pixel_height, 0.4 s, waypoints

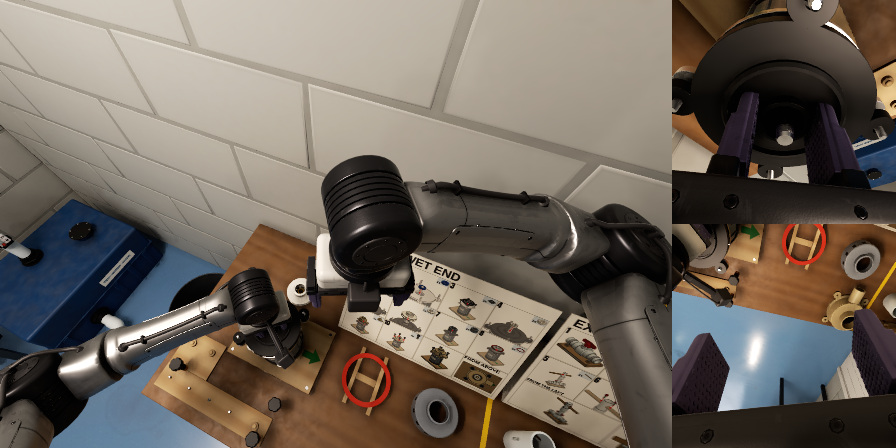R 28 386 149, 0 100 0, 100 0 2, 94. L -142 684 186, -1 100 1, -94 0 -35, 38. Base. Camera 876, 0 84 54, 100 0 0

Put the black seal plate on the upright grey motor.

L271324181500500500514 B500500500
